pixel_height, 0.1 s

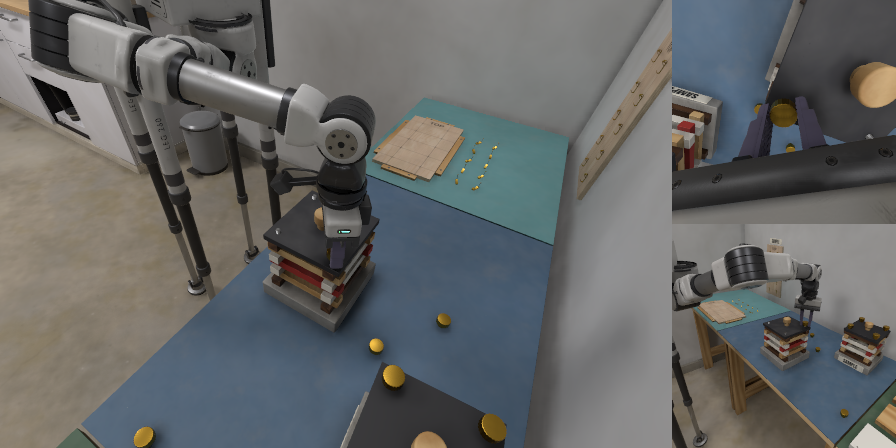R 24 416 369, 0 100 0, -10 0 100, 27. Base. Camera 613, 4 69 73, 100 -6 0

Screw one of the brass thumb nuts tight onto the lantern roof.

R335253194500500500515 B500500500
